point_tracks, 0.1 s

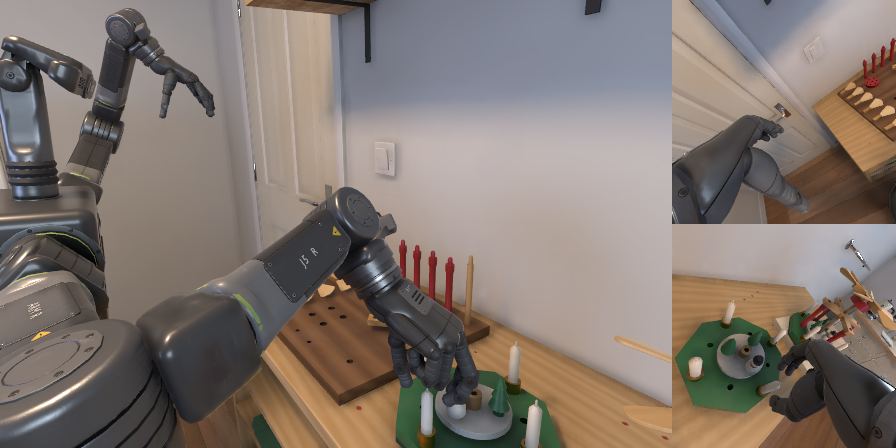R 112 194 481, 4 96 29, 88 10 -46, 38, tips 15 20 124, 24 74 125, 6 74 125, -10 41 62, -22 40 55. L -378 -283 1004, 4 96 27, -86 17 -49, 96, tips 15 12 123, 21 -106 124, 4 -106 125, -13 -107 122, -28 -104 102. Base. Camera 437, -4 -96 -27
0: (429.6, 293.3, 0.446)
1: (403.9, 376.0, 0.494)
2: (451.4, 389.8, 0.467)
3: (0.015, 0.020, 0.124)
4: (0.024, 0.074, 0.125)
5: (0.006, 0.074, 0.125)
6: (-0.010, 0.041, 0.062)
7: (-0.022, 0.040, 0.055)
10: (179.4, 61.0, 0.971)
11: (162.0, 112.5, 0.975)
12: (209.5, 110.8, 1.032)
13: (0.015, 0.012, 0.123)
14: (0.021, -0.106, 0.124)
15: (0.004, -0.106, 0.125)
16: (-0.013, -0.107, 0.122)
17: (-0.028, -0.104, 0.102)
base: (0.000, 0.000, 0.000)

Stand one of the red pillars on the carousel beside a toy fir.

0: (428.6, 263.5, 0.450)
1: (402.9, 348.5, 0.497)
2: (450.5, 360.5, 0.471)
5: (0.006, 0.075, 0.125)
6: (-0.010, 0.042, 0.064)
7: (-0.021, 0.039, 0.058)
10: (179.4, 61.1, 0.972)
11: (162.0, 112.5, 0.976)
12: (209.4, 110.8, 1.032)
